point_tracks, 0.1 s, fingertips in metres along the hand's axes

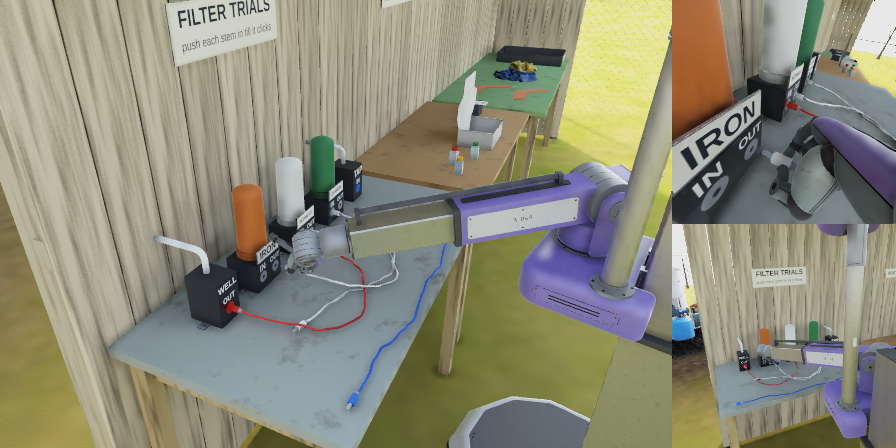R -126 134 1418, -44 69 58, 37 -45 81, 0, tips 18 36 104, 19 60 104, 7 32 70, -8 29 63, -17 31 56. Base. Camera 837, -1 -88 -48
0: (307.2, 242.2, 1.349)
1: (288.2, 272.7, 1.410)
2: (291.4, 269.0, 1.426)
3 thumb: (0.018, 0.036, 0.104)
4 index: (0.019, 0.060, 0.104)
5 middle: (0.007, 0.032, 0.070)
6 ring: (-0.008, 0.029, 0.063)
7 little: (-0.017, 0.031, 0.056)
base: (0.000, 0.000, 0.000)

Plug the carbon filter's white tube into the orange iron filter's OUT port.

0: (306.5, 242.5, 1.351)
1: (287.6, 273.0, 1.412)
2: (290.9, 269.1, 1.429)
3 thumb: (0.020, 0.054, 0.092)
4 index: (0.023, 0.040, 0.089)
5 middle: (0.007, 0.032, 0.068)
6 ring: (-0.008, 0.028, 0.060)
7 little: (-0.017, 0.031, 0.055)
